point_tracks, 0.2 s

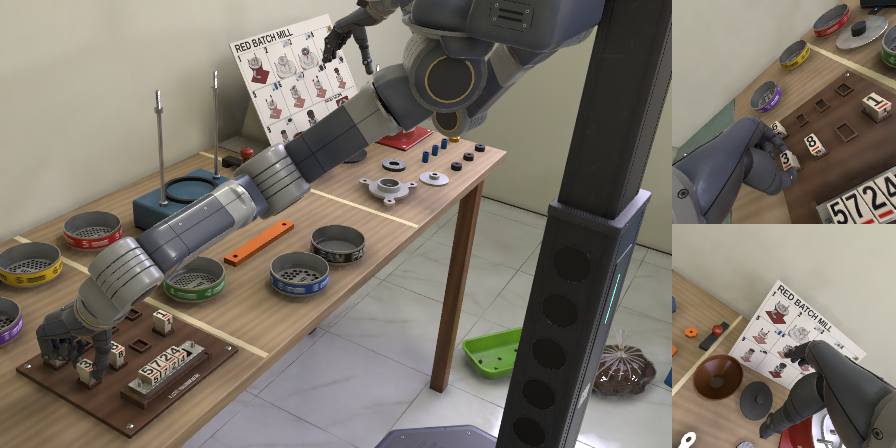R 26 -361 1676, -6 87 48, -81 -33 49, 96, tips 15 -12 123, 21 106 124, 4 106 125, -13 107 122, -28 104 102. L -351 199 1048, -7 87 48, 84 31 -44, 13, tips 15 -26 124, 15 -66 126, 7 -43 74, -10 -40 66, -22 -39 59. Base. Camera 742, 7 -87 -48
0: (350.6, 8.5, 1.618)
1: (368.0, 68.3, 1.647)
2: (326.1, 56.8, 1.704)
3: (0.015, -0.012, 0.123)
4: (0.021, 0.106, 0.124)
5: (0.004, 0.106, 0.125)
6: (-0.013, 0.107, 0.122)
7: (-0.028, 0.104, 0.102)
10: (76.9, 293.7, 0.990)
11: (93.8, 368.8, 1.040)
12: (77.5, 359.6, 1.055)
13: (0.015, -0.026, 0.124)
14: (0.015, -0.066, 0.126)
15: (0.007, -0.043, 0.074)
16: (-0.010, -0.040, 0.066)
17: (-0.022, -0.039, 0.059)
base: (0.000, 0.000, 0.000)

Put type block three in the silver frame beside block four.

0: (350.5, 8.5, 1.618)
1: (367.8, 68.4, 1.647)
2: (325.9, 56.8, 1.704)
10: (76.8, 293.8, 0.990)
11: (90.5, 367.1, 1.043)
12: (80.6, 361.5, 1.052)
13: (0.016, -0.035, 0.122)
14: (0.017, -0.055, 0.123)
15: (0.007, -0.043, 0.071)
16: (-0.010, -0.040, 0.063)
17: (-0.021, -0.039, 0.056)
